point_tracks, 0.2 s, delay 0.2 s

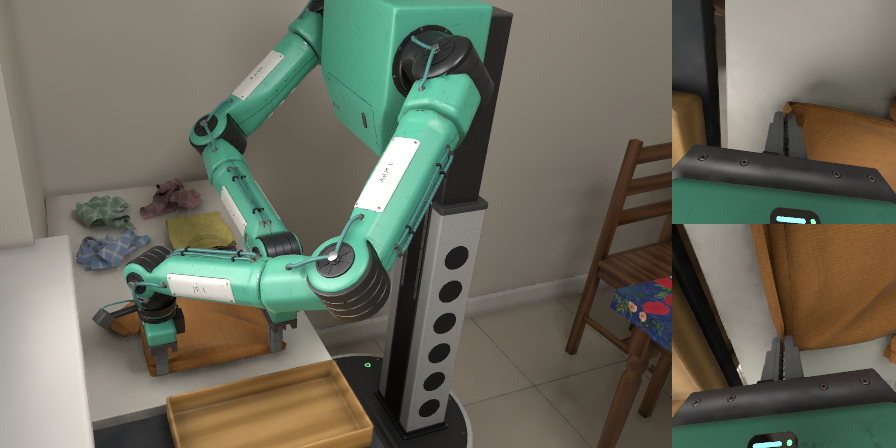R -120 234 1272, -7 87 49, -39 -47 79, 3. L -321 262 1196, -6 87 49, -38 -47 79, 3. Base. Camera 1633, 7 -87 -49
0: (275.3, 292.1, 1.214)
1: (275.7, 345.7, 1.263)
2: (271.9, 338.4, 1.282)
10: (155.9, 312.6, 1.137)
11: (160.0, 360.7, 1.205)
12: (162.1, 368.8, 1.187)
base: (0.000, 0.000, 0.000)

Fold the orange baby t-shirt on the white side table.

0: (276.4, 292.8, 1.209)
1: (278.8, 350.5, 1.249)
2: (271.1, 335.5, 1.286)
10: (156.1, 313.9, 1.131)
11: (159.1, 357.8, 1.209)
12: (163.6, 374.8, 1.171)
